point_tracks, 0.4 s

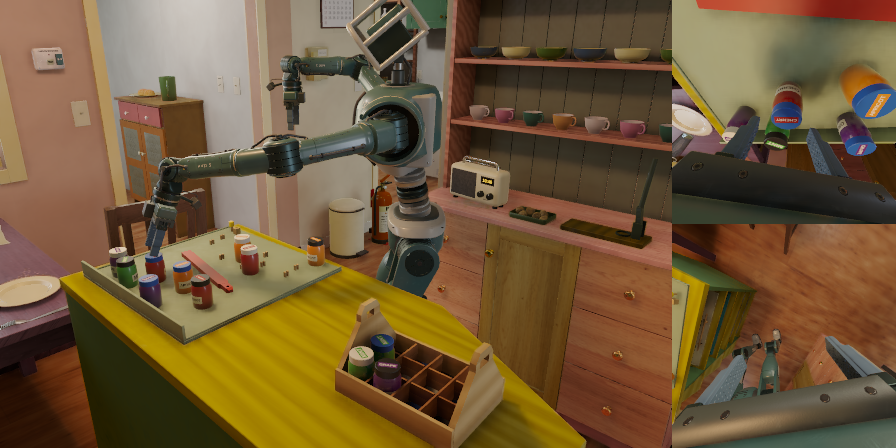R -155 -365 1939, 1 94 34, 10 -34 93, 110. L -475 58 1371, -32 93 16, 45 30 -84, 66. Base. Camera 624, -1 -94 -34
0: (291.2, 89.5, 1.897)
1: (289.5, 126.2, 1.878)
2: (295.5, 120.3, 1.999)
10: (163.8, 202.0, 1.351)
11: (153.9, 251.4, 1.335)
12: (148.7, 240.0, 1.407)
base: (0.000, 0.000, 0.000)

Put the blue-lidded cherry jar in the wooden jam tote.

0: (291.3, 89.5, 1.897)
1: (289.5, 126.3, 1.878)
2: (295.6, 120.3, 1.999)
10: (165.2, 210.4, 1.358)
11: (155.1, 258.9, 1.346)
12: (150.4, 248.6, 1.410)
